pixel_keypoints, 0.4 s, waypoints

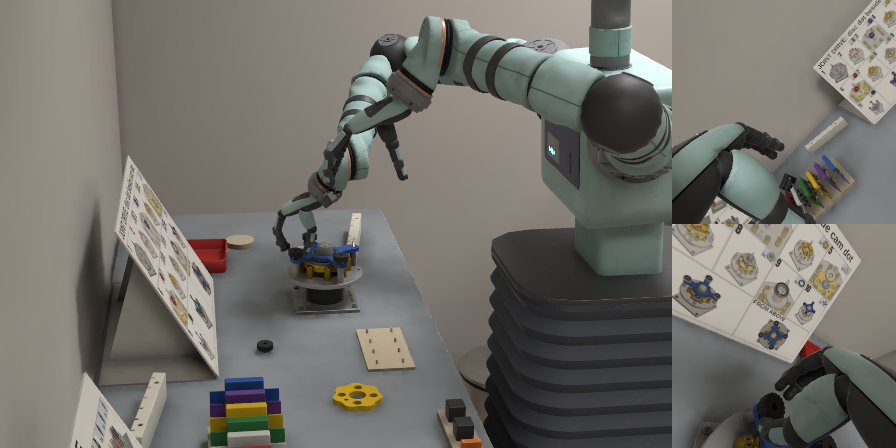R -74 42 2059, 0 94 34, -91 -14 39, 31, tips 13 19 104, 18 62 105, 3 62 105. L 42 -68 1532, -1 94 34, 99 -3 11, 81, tips 13 10 103, 18 -89 104, 3 -90 105. Base. Camera 859, 0 -94 -34

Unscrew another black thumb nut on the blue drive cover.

R459446501473542500446535502t500498500i500499500m500500500 L531297500 B500500500
